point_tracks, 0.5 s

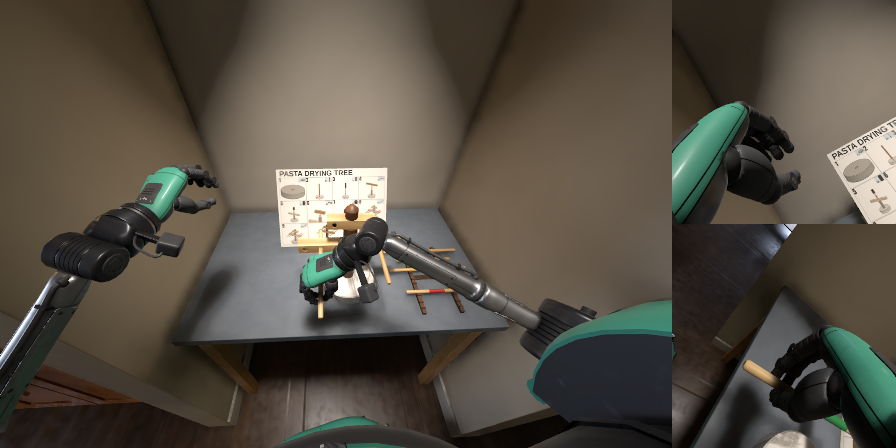R -37 174 533, 0 72 70, -100 3 -2, 7, tips 15 36 124, 24 57 126, 6 58 125, -9 41 57, -21 41 52. L -267 -67 477, 20 -3 98, -4 100 4, 20, tips 15 -30 125, 21 -64 125, 4 -64 125, -12 -65 122, -28 -67 109. Base. Head -15 40. Camera 672, 1 -75 -67
0: (316.5, 267.0, 0.450)
1: (325.2, 296.1, 0.534)
2: (314.0, 296.5, 0.533)
3: (0.015, 0.036, 0.124)
4: (0.024, 0.057, 0.126)
5: (0.006, 0.058, 0.125)
6: (-0.009, 0.041, 0.057)
7: (-0.021, 0.041, 0.052)
10: (153.8, 183.9, 0.360)
11: (209.5, 200.9, 0.478)
12: (209.8, 182.3, 0.476)
13: (0.015, -0.030, 0.125)
14: (0.021, -0.064, 0.125)
15: (0.004, -0.064, 0.125)
16: (-0.012, -0.065, 0.122)
17: (-0.028, -0.067, 0.109)
base: (0.000, 0.000, 0.000)
head: (-0.256, 0.706)

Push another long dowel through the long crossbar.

0: (316.1, 246.4, 0.489)
1: (323.0, 276.6, 0.572)
2: (315.2, 276.9, 0.572)
3: (0.016, 0.046, 0.121)
4: (0.023, 0.052, 0.124)
5: (0.005, 0.054, 0.123)
6: (-0.010, 0.044, 0.055)
7: (-0.021, 0.042, 0.051)
10: (153.9, 183.8, 0.360)
11: (209.6, 200.9, 0.478)
12: (209.9, 182.2, 0.477)
13: (0.015, -0.029, 0.125)
14: (0.021, -0.065, 0.126)
17: (-0.027, -0.068, 0.109)
